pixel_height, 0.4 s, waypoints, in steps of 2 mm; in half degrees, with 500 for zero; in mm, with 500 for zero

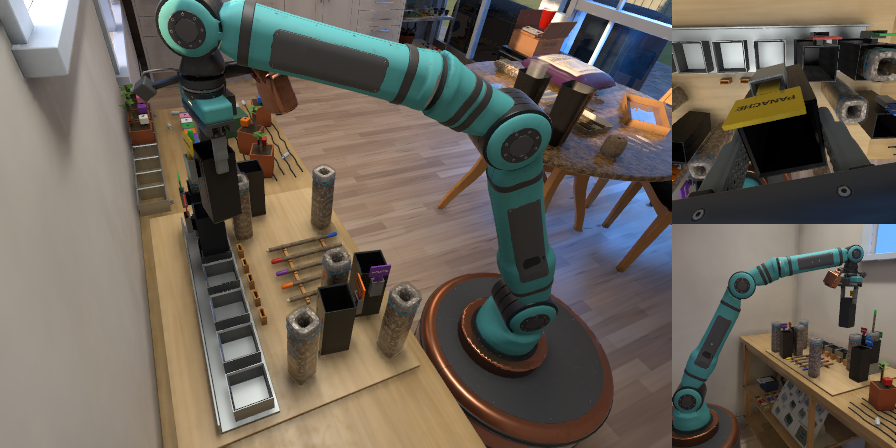R -188 388 589, 0 100 1, -57 -1 82, 58. Camera 1490, 5 67 74, 100 -8 0

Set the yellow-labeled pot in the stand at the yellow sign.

R207200515499524500497
